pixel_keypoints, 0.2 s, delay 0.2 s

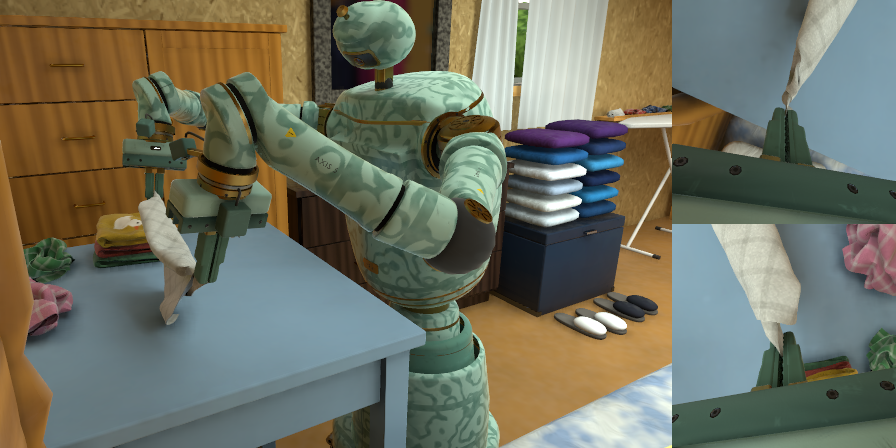R -341 -32 932, -2 100 -2, -93 -2 -37, 2. L -165 60 634, -28 87 41, 76 -6 65, 2. Base. Camera 1204, -1 -95 -30

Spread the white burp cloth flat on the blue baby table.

R296418485306514489290516487 L352513484349634487335638492 B500500500
